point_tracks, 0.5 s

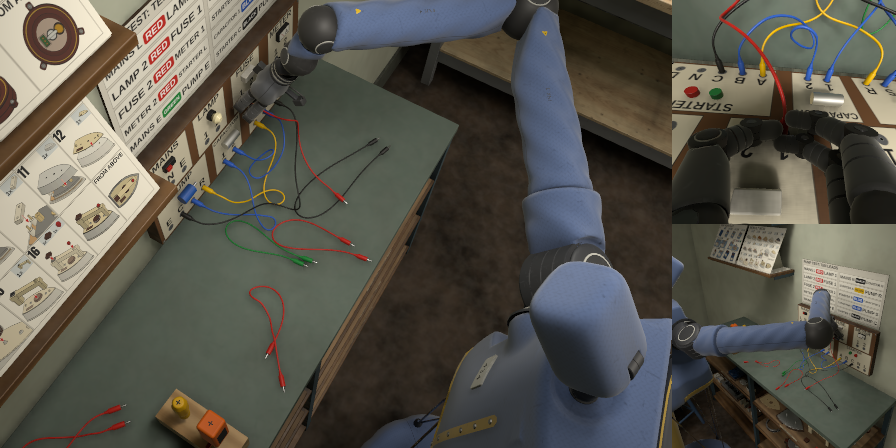R -208 -291 1551, -51 20 84, -47 76 -46, 0, tips 0 -13 161, 15 10 161, -15 -2 155. Base. Camera 1489, 7 -48 -87
0: (269.3, 82.6, 1.450)
1: (250.3, 98.9, 1.555)
2: (245.9, 104.5, 1.546)
3: (0.000, -0.013, 0.161)
4: (0.015, 0.010, 0.161)
5: (-0.015, -0.002, 0.155)
base: (0.000, 0.000, 0.000)

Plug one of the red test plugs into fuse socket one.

0: (269.3, 83.0, 1.449)
1: (252.8, 96.0, 1.559)
2: (243.3, 108.2, 1.539)
3: (0.000, -0.025, 0.158)
4: (0.015, 0.023, 0.160)
5: (-0.015, 0.022, 0.160)
